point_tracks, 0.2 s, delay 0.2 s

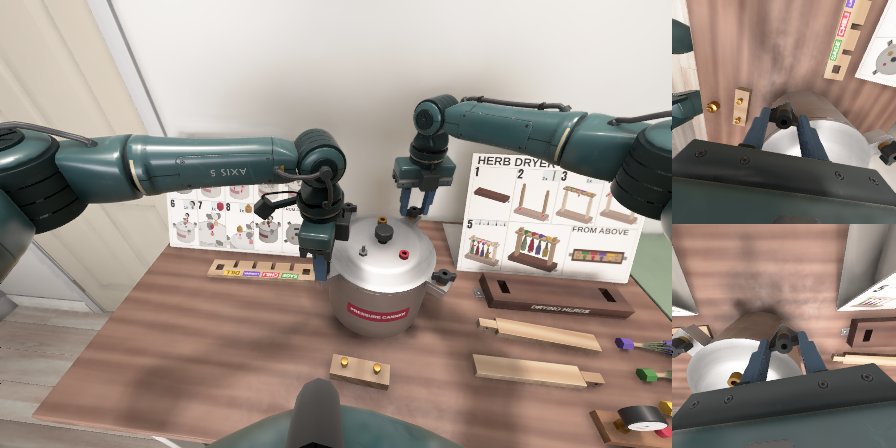R 177 -34 614, 0 75 66, 100 -6 6, 38. L -22 72 491, 0 75 66, 15 -65 75, 38. Base. Camera 569, 0 -76 -65
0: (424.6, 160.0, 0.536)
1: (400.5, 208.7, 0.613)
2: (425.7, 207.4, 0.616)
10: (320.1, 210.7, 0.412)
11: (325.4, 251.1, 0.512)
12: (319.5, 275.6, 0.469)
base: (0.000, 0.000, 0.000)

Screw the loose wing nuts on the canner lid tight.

0: (425.8, 160.5, 0.534)
1: (410.4, 206.5, 0.619)
2: (417.5, 210.8, 0.607)
10: (321.6, 210.4, 0.412)
11: (332.0, 255.1, 0.505)
12: (315.1, 271.4, 0.475)
